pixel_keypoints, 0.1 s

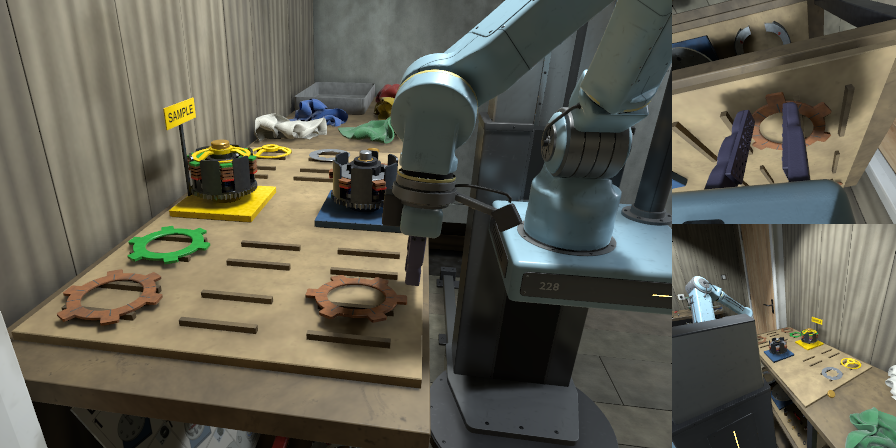R 91 57 560, -7 95 32, -13 31 -94, 28. Base. Camera 343, 0 -91 -41

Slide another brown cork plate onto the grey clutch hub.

R587452514573585512574611513 B500500500
